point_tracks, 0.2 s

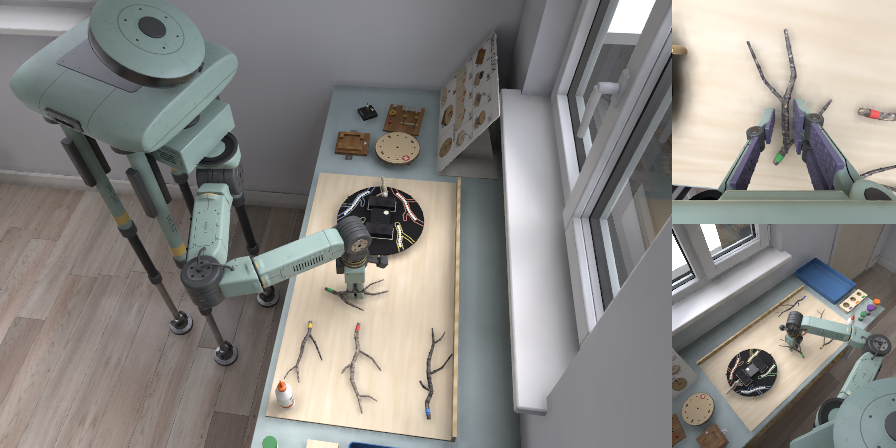R 53 177 1517, 4 62 79, 1 79 -62, 23. Base. Camera 1338, -5 -61 -79
0: (353.4, 263.3, 1.422)
1: (354.0, 281.2, 1.530)
2: (354.5, 294.7, 1.503)
base: (0.000, 0.000, 0.000)

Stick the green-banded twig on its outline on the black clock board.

0: (353.4, 263.6, 1.423)
1: (354.1, 281.4, 1.531)
2: (354.6, 295.0, 1.504)
